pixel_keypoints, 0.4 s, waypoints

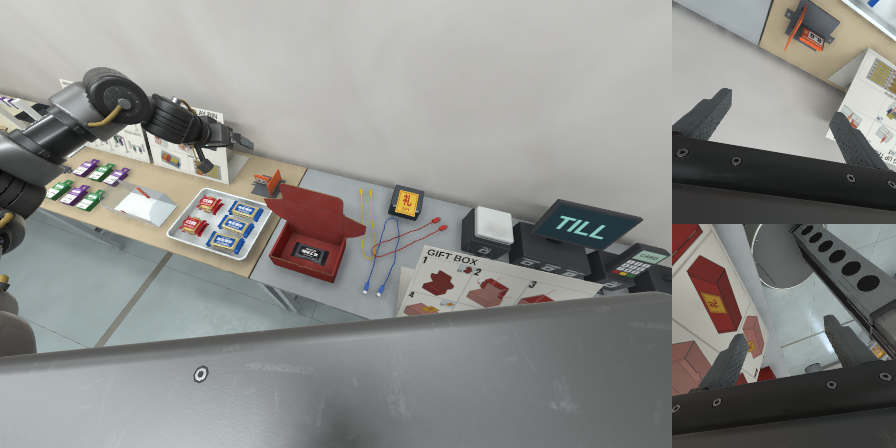R 406 299 542, -50 52 69, -23 69 -69, 85. L -310 -231 661, 16 -9 98, -99 -2 15, 110. Base. Camera 799, 0 -52 -86

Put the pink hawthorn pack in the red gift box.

R791723481714689494732764504 L365364501
